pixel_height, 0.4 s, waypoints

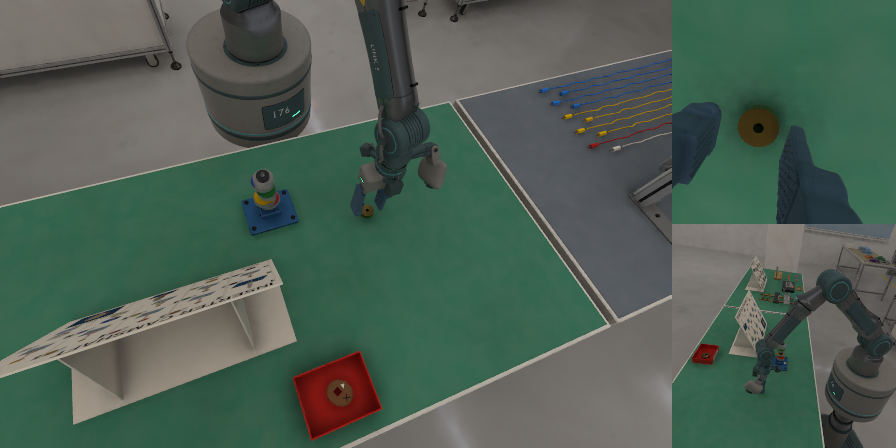R 152 705 438, 0 100 0, 94 0 35, 46. Base. Camera 746, 6 88 47, 100 -7 0

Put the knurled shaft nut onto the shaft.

R373208014500500500493 B501500500
